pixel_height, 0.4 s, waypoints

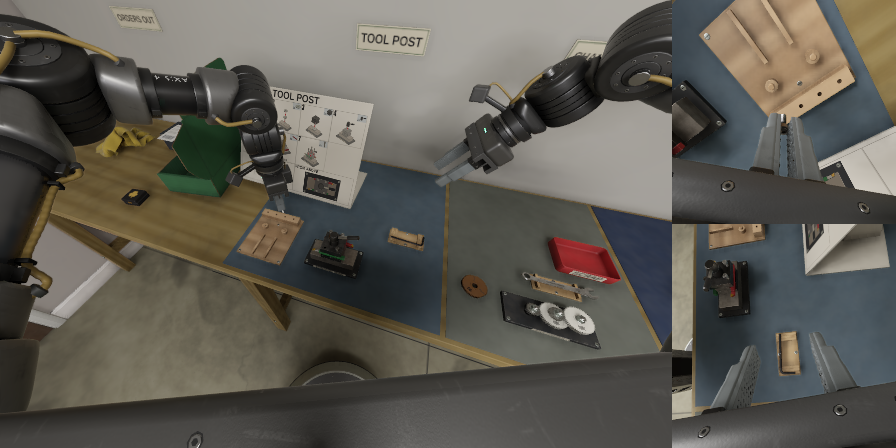R 234 315 399, -56 82 13, 22 0 98, 50. L -155 452 430, 0 100 1, -39 -1 92, 8. Base. Head -4 51. Camera 560, 0 78 62, 100 0 0

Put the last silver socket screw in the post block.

R441171244 L305221132499510500492 B500500500 E500500
